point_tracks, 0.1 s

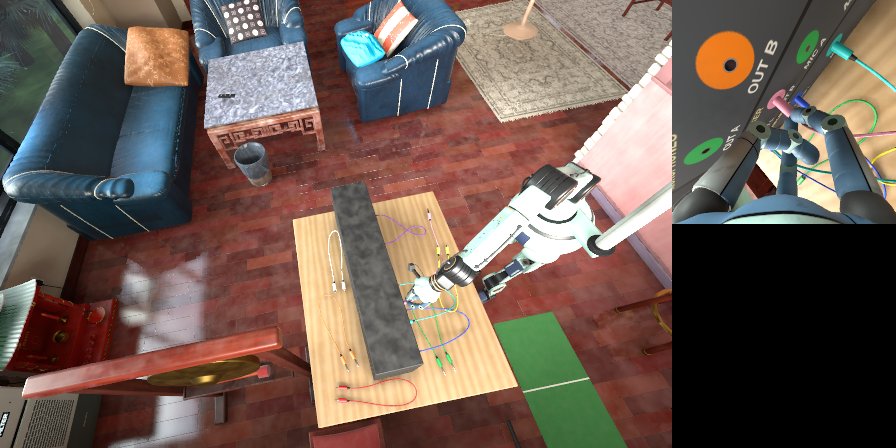R 256 280 1093, -48 54 69, 85 12 51, 23, tips 0 28 101, 7 14 147, -7 14 147. Base. Camera 1254, -9 -51 -86
0: (428.2, 286.8, 1.011)
1: (400.8, 299.8, 1.082)
2: (409.6, 299.7, 1.105)
3: (0.000, 0.028, 0.101)
4: (0.007, 0.014, 0.147)
5: (-0.007, 0.014, 0.147)
base: (0.000, 0.000, 0.000)

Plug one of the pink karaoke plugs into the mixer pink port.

0: (426.5, 287.3, 1.013)
1: (398.6, 300.4, 1.082)
2: (408.2, 300.2, 1.107)
3: (0.000, 0.028, 0.102)
4: (0.011, 0.015, 0.147)
5: (-0.012, 0.016, 0.147)
